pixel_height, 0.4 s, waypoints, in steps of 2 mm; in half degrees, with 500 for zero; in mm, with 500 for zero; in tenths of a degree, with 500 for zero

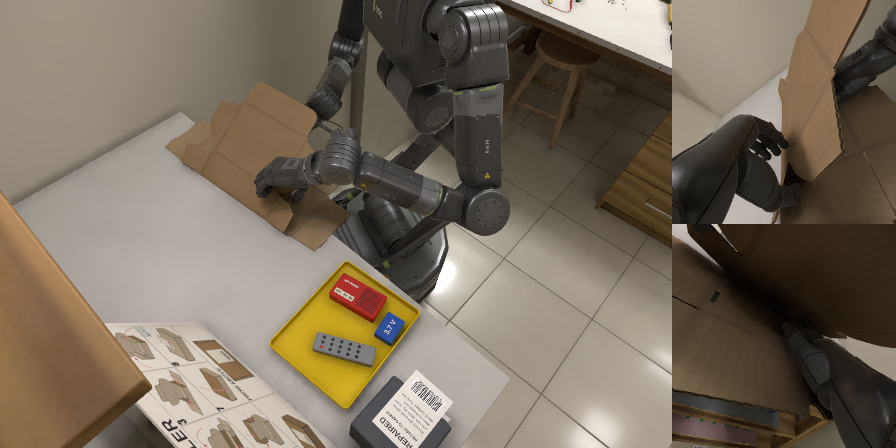R -157 883 807, -32 92 -21, -78 -38 -50, 30, tips 56 104 75, 27 143 97, 4 154 101, -18 145 98, -40 122 85. L -111 779 646, -21 98 3, 88 20 -43, 48, tips 15 -16 125, 20 -81 126, 4 -78 126, -13 -78 122, -27 -81 109. Base. Camera 1664, 1 81 58, 100 -1 0

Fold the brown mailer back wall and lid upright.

R274173383505500493485t500500500i500494507m500488511r501494507l500500501 L288190439500494497497t500501500i503507500m500500500r500500500l500500500 B500500500
